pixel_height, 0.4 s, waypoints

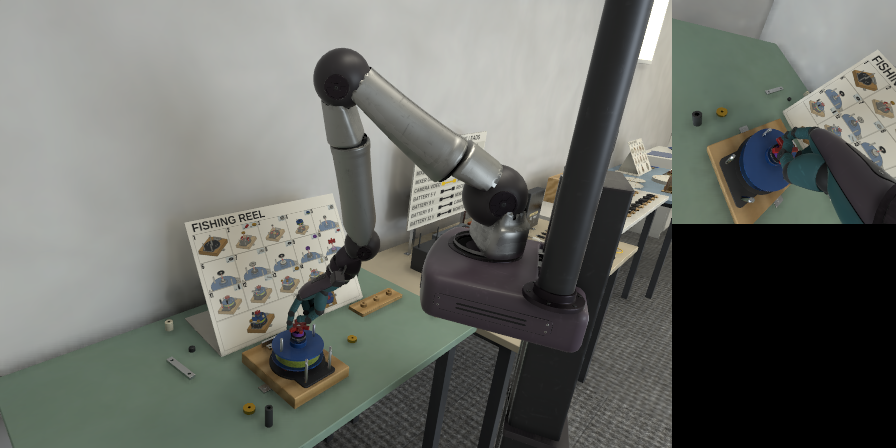R -14 593 895, 10 99 -3, -95 10 28, 0, tips 32 78 94, 30 106 123, 5 40 64, -10 38 58, -22 37 55. Base. Camera 732, 2 35 94, 100 -6 0

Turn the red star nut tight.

R327319139500500500500t500500500i498507497m500500500r500500500l500500500 B500500500
